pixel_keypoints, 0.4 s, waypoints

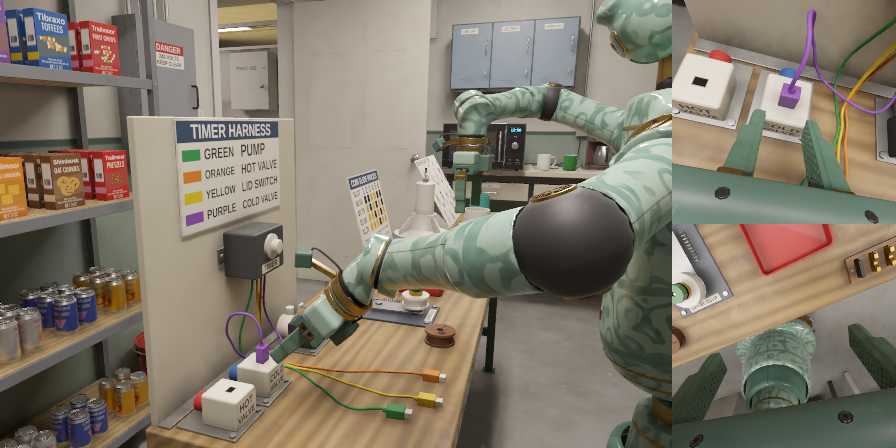R 305 -46 1152, 0 98 20, 52 -17 84, 110. L -76 186 753, -68 63 38, 34 -19 92, 34. Camera 1192, 0 -98 -20

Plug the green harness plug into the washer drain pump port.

R633391500622475500638463500 L524578475500671467487695464
